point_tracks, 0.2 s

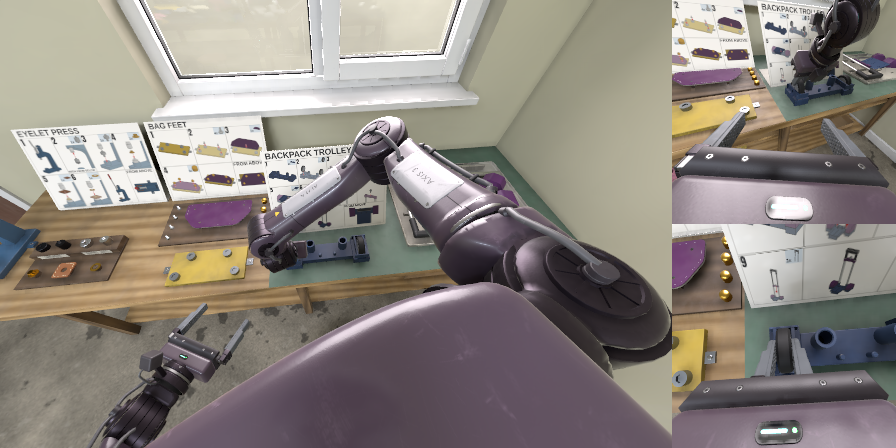R -145 77 729, -7 2 100, 99 -9 7, 21. L -274 227 544, 30 -53 79, 95 26 -18, 110. Base. Head -30 54. Camera 711, 0 -59 -81
0: (284.8, 250.4, 0.610)
1: (284.0, 247.2, 0.728)
2: (296.7, 246.0, 0.731)
10: (180.4, 368.1, 0.449)
11: (245.6, 325.5, 0.532)
12: (199.7, 307.6, 0.555)
base: (0.000, 0.000, 0.000)
head: (-0.525, 0.944)

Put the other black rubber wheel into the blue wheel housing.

0: (285.7, 252.2, 0.618)
1: (288.0, 248.4, 0.737)
2: (294.1, 247.8, 0.738)
10: (180.5, 368.1, 0.448)
11: (245.7, 325.5, 0.532)
12: (199.7, 307.6, 0.555)
head: (-0.523, 0.944)
